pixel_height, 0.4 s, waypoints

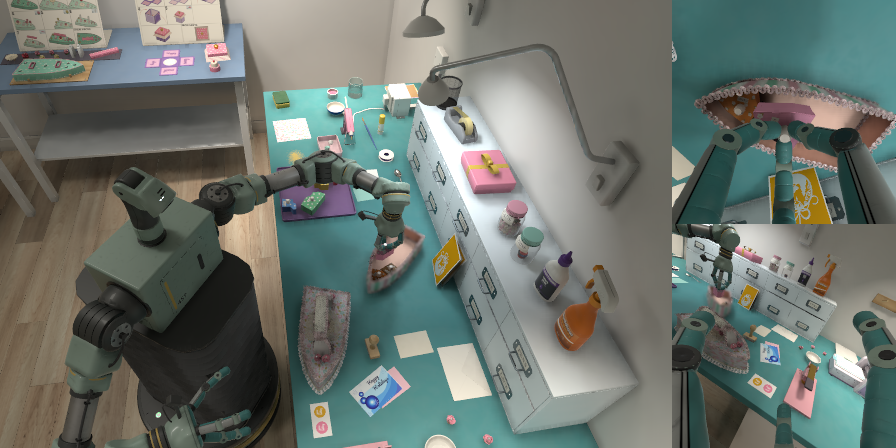R -179 1029 353, 88 7 48, 47 12 -88, 142, tips 0 -82 147, 71 41 147, -71 41 147. L 202 1187 931, -1 100 1, -26 -1 97, 9, tips 0 13 146, 10 -6 145, -11 -6 145. Base. Camera 1304, 3 76 65, 100 -3 0

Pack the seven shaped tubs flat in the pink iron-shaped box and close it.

R237406275 L384249094507501511491t500487493i484510490m516509490 B500500500
